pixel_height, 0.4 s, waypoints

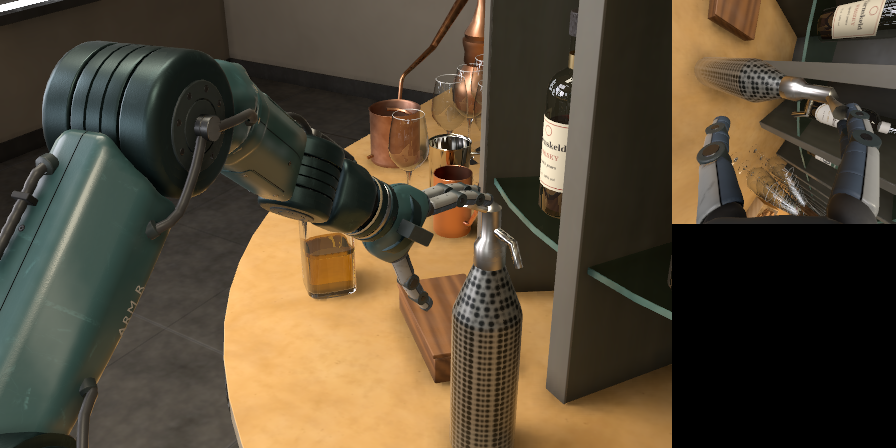R 100 430 765, 64 60 48, 48 -80 36, 106, tips 0 -63 122, 10 65 122, -10 62 123. Camera 744, -2 46 89, 100 5 0

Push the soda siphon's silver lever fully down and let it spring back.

R444265295500500500495t500500500i500495502m500500500
